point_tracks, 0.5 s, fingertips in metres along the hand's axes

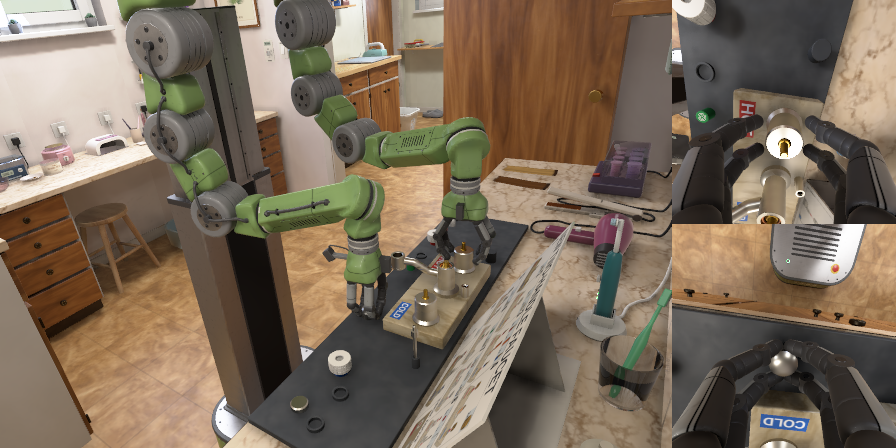R 69 180 923, 10 90 43, 42 -43 80, 0, tips 19 -8 145, 18 8 145, -18 6 145, -18 -8 145. L 282 63 982, 10 90 43, 88 12 -45, 46, tips 19 31 147, 18 -31 147, -18 -31 147, -18 31 147. Base. Camera 593, -10 -90 -43
0: (363.9, 259.7, 0.871)
1: (366.4, 312.2, 0.914)
2: (369.9, 306.5, 0.931)
3 thumb: (0.019, -0.008, 0.145)
4 index: (0.018, 0.008, 0.145)
5 middle: (-0.018, 0.006, 0.145)
6 ring: (-0.018, -0.008, 0.145)
10: (463.7, 201.9, 0.931)
11: (477.7, 253.8, 0.968)
12: (447.7, 249.4, 0.997)
13 thumb: (0.019, 0.031, 0.147)
14 index: (0.018, -0.031, 0.147)
15 middle: (-0.018, -0.031, 0.147)
16 ring: (-0.018, 0.031, 0.147)
base: (0.000, 0.000, 0.000)

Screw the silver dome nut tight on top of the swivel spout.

0: (365.6, 242.6, 0.855)
1: (368.7, 297.0, 0.898)
2: (370.9, 291.3, 0.915)
3 thumb: (0.018, 0.001, 0.141)
4 index: (0.018, -0.007, 0.137)
5 middle: (-0.018, -0.010, 0.137)
6 ring: (-0.018, 0.009, 0.137)
10: (463.3, 183.2, 0.918)
11: (477.4, 236.7, 0.955)
12: (447.0, 232.4, 0.986)
13 thumb: (0.019, 0.031, 0.146)
14 index: (0.018, -0.032, 0.146)
15 middle: (-0.018, -0.032, 0.146)
